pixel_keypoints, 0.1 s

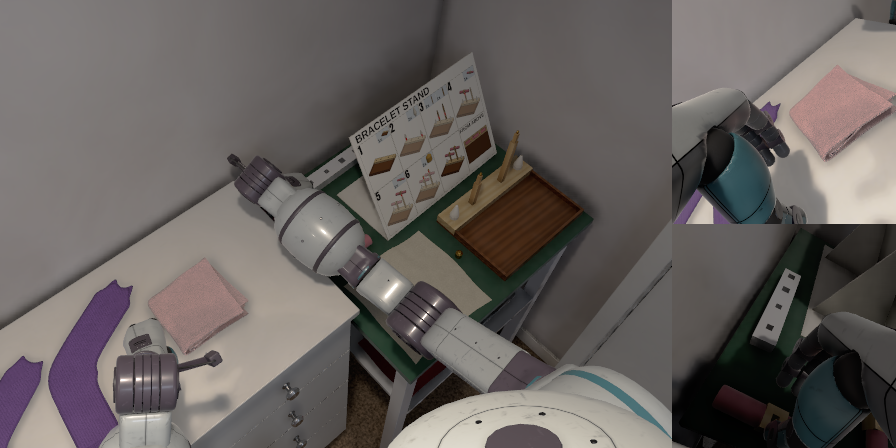R -123 -32 1577, -19 55 81, 78 -42 46, 42, tips 21 27 153, 30 89 154, 6 89 155. L -308 255 1148, 0 55 83, 52 71 -48, 60, tips 21 -18 153, 30 -98 154, 6 -98 154. Base. Camera 1364, 0 -55 -83

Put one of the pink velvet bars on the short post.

R454443513439495511456481509t500506499i500497500m500498499 L312670501337740499319682502t500500500i500500500m500500500 B500500500
